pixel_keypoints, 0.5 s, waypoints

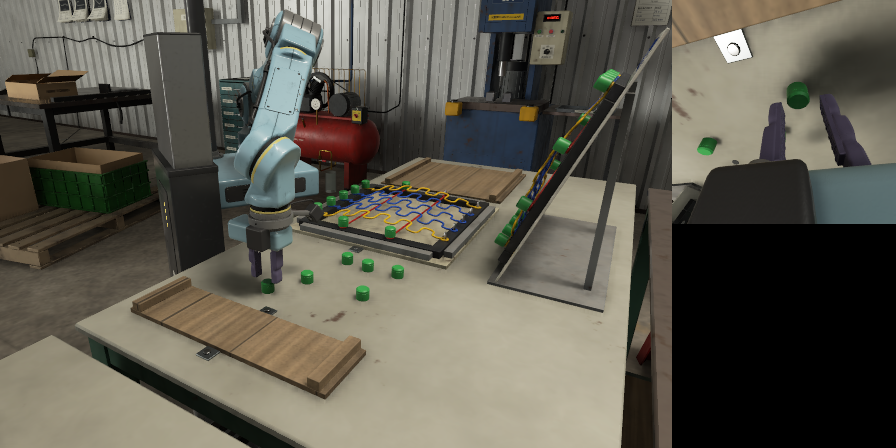R -102 83 758, 0 93 36, -85 -19 50, 32. Base. Camera 375, 0 -93 -36

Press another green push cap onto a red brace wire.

R434484510450592509425580509 B500500500
